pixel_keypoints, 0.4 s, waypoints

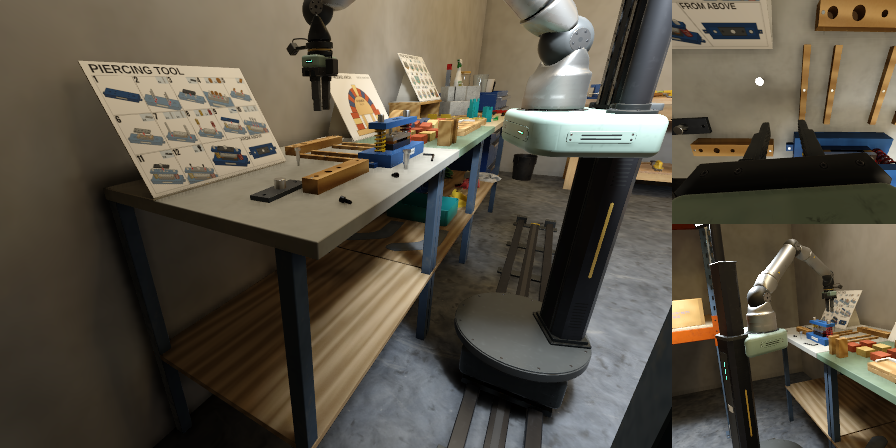R -38 -323 902, 3 92 38, 44 -35 82, 39. Base. Camera 1020, -3 -93 -38

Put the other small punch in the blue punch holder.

R457281508454355508466351506
